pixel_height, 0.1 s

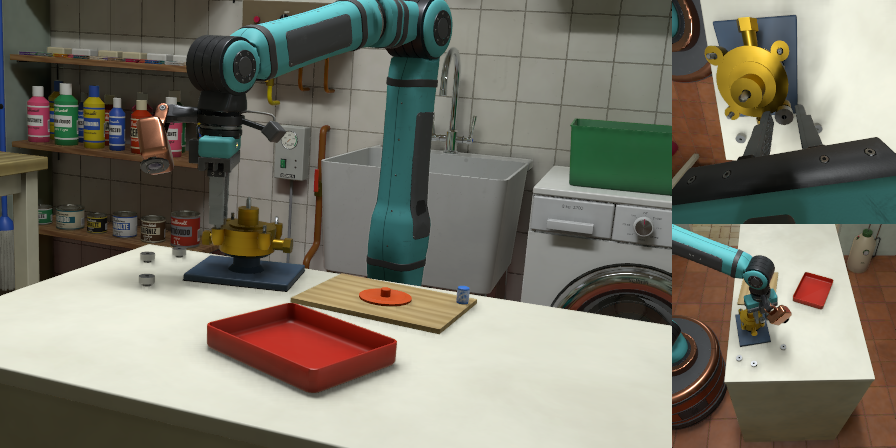R -165 247 1203, 0 100 0, -1 0 -100, 31. Camera 351, 1 21 98, 100 -6 0

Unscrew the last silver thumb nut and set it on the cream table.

R218213103500567500500
